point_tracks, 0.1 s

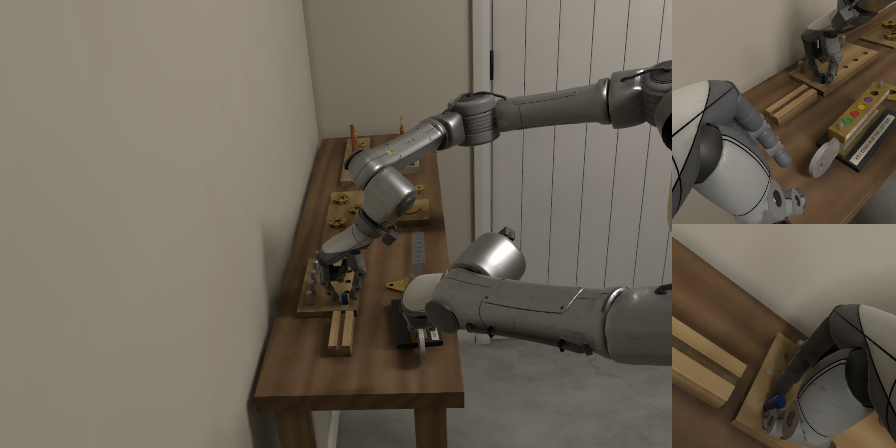R 15 138 1403, 10 88 46, -99 5 11, 9, tips 16 33 135, 16 68 136, 7 48 80, -11 43 71. L 165 156 1125, 28 62 74, 88 14 -45, 12, tips 15 -31 134, 16 -71 136, 7 -47 80, -11 -44 71. Base. Camera 810, -10 -88 -46
0: (336.7, 239.9, 1.347)
1: (349.9, 292.3, 1.401)
2: (335.4, 292.9, 1.404)
3: (0.016, 0.033, 0.135)
4: (0.016, 0.068, 0.136)
5: (0.007, 0.048, 0.080)
6: (-0.011, 0.043, 0.071)
10: (425.1, 279.0, 1.037)
11: (448.8, 323.2, 1.118)
12: (429.7, 319.1, 1.132)
13: (0.015, -0.031, 0.134)
14: (0.016, -0.071, 0.136)
15: (0.007, -0.047, 0.080)
16: (-0.011, -0.044, 0.071)
base: (0.000, 0.000, 0.000)

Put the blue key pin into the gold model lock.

0: (336.7, 239.7, 1.347)
1: (348.6, 292.2, 1.401)
2: (336.6, 292.6, 1.404)
3: (0.017, 0.038, 0.135)
4: (0.017, 0.063, 0.136)
10: (425.1, 279.1, 1.037)
11: (448.7, 323.3, 1.118)
12: (429.8, 319.2, 1.132)
13: (0.015, -0.030, 0.134)
14: (0.016, -0.070, 0.135)
16: (-0.011, -0.044, 0.070)
